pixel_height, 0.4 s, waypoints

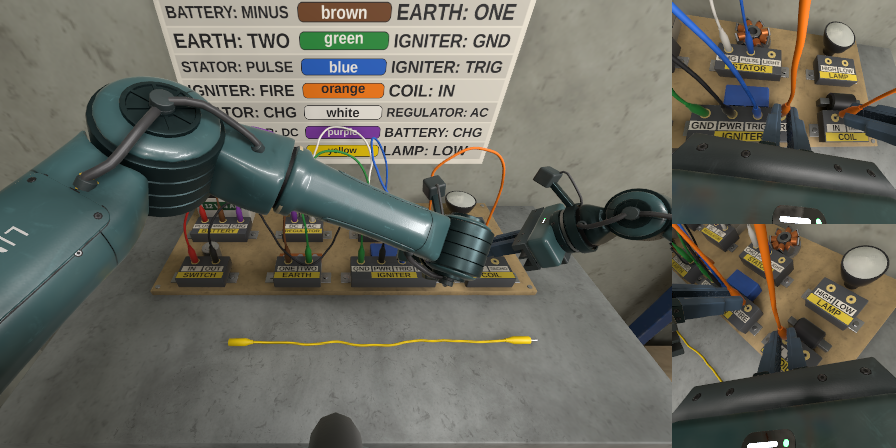R 264 394 401, -54 71 45, 63 0 77, 10. L 158 393 397, 12 71 70, 99 0 -16, 10. Base. Head 0 40. Camera 469, 0 64 76, 100 0 0

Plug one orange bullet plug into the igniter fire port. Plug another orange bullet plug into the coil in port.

R484252065500500500490 L425253065500500500490 B500500500
